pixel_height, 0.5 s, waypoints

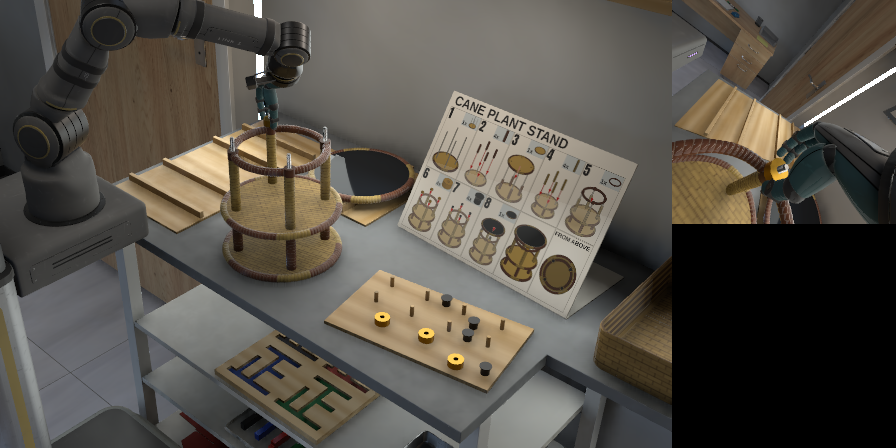R -124 758 1580, 0 100 0, -39 0 92, 34, tips 13 16 105, 18 63 105, 3 63 105. Base. Camera 1005, 0 53 84, 100 -1 0

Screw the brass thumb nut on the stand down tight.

R269118246500429501501t500500500i500501500m500500499 B500500500
